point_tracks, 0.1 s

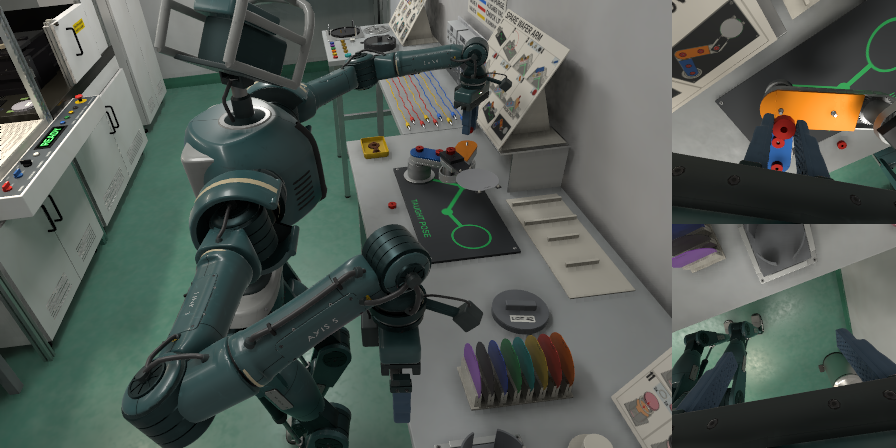R 85 205 675, 9 80 60, -4 60 -80, 110. L 369 -267 1375, 8 81 59, -64 49 -59, 23. Base. Camera 837, -9 -80 -60
0: (396.4, 312.6, 0.603)
1: (394.8, 335.7, 0.726)
2: (401.1, 416.8, 0.623)
10: (471.8, 84.9, 1.304)
11: (464.3, 129.8, 1.362)
12: (471.8, 123.9, 1.388)
base: (0.000, 0.000, 0.000)

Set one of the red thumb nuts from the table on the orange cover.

0: (395.8, 312.5, 0.603)
1: (394.5, 335.7, 0.727)
2: (400.7, 416.8, 0.623)
10: (472.9, 85.1, 1.305)
11: (466.8, 129.0, 1.367)
12: (471.9, 124.8, 1.385)
